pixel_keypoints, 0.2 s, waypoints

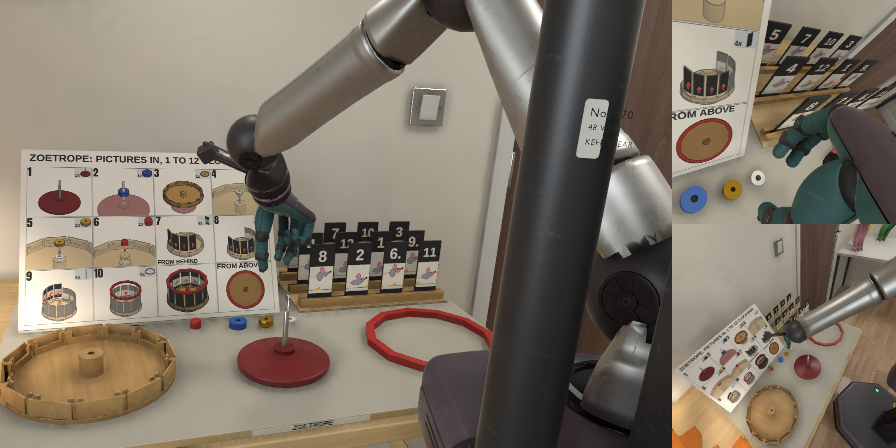R -102 57 990, -15 94 30, 46 -20 86, 41, tips 15 18 124, 24 75 125, 6 75 125, -10 40 66, -21 39 60. Base. Camera 460, 8 -96 -26

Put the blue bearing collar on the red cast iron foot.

R414464510393573512416560509t500500500i500500500m500500500r500500501l500500501
